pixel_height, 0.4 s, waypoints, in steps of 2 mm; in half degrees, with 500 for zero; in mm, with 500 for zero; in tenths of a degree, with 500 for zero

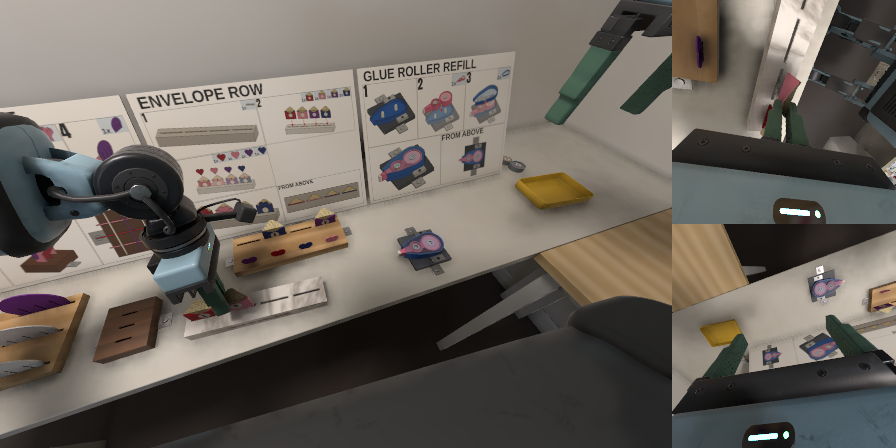R 327 122 287, 0 100 0, -97 0 -23, 110. L -183 357 128, 13 94 -31, 35 -34 -88, 7. Base. Camera 1224, 0 77 63, 100 0 0

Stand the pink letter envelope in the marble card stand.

R600105551 L221301433500500500497 B500500500
